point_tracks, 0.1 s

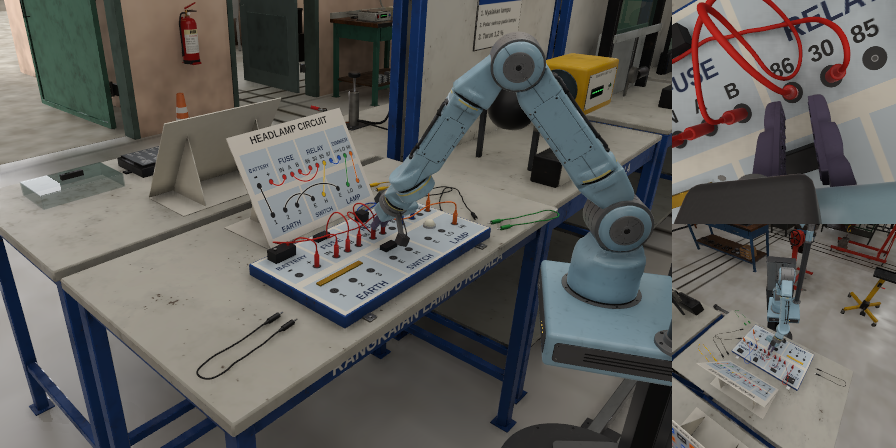R 101 1 1427, -35 50 79, 83 -23 51, 18. Base. Camera 666, 0 -90 -43
0: (396.6, 197.4, 1.332)
1: (369.6, 225.0, 1.418)
2: (381.7, 221.6, 1.437)
base: (0.000, 0.000, 0.000)

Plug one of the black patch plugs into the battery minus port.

0: (404.8, 180.2, 1.314)
1: (378.3, 209.5, 1.402)
2: (390.9, 206.5, 1.419)
